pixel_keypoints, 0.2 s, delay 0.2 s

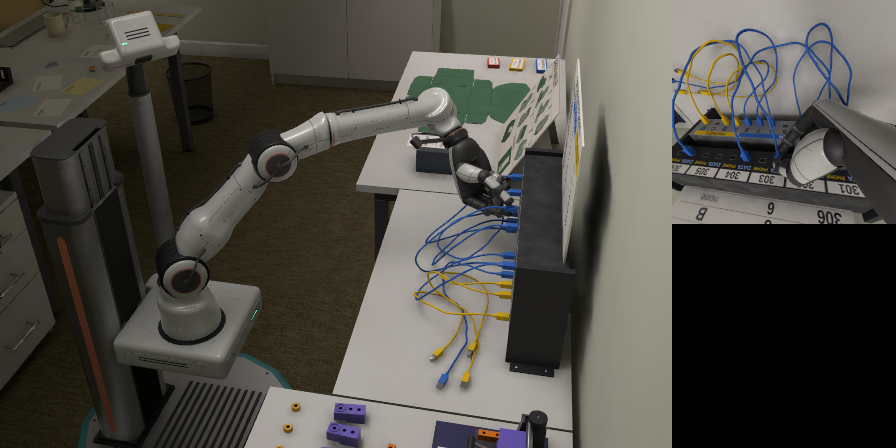R 391 -43 1775, 60 48 -64, 9 75 65, 0, tips 21 51 176, 23 82 178, 9 62 96, -14 58 85, -31 56 78. Base. Camera 1144, -3 -83 -55

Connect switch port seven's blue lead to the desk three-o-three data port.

R631436499668464497668477500t500494500i499506500m500500513r500498513l501499508 B500500500
